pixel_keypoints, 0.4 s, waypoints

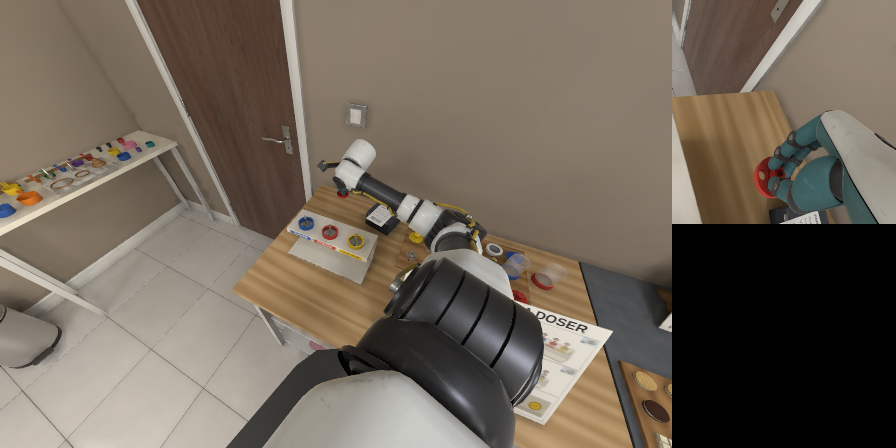R 26 -125 826, 0 68 73, -24 -71 66, 4, tips 15 37 125, 24 57 126, 6 57 125, -10 42 56, -22 42 51. Base. Head -49 47. Camera 757, 0 -68 -73

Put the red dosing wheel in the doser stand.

R486425420489470434486467424t501511496i499494498m500496498r500500500l501499501
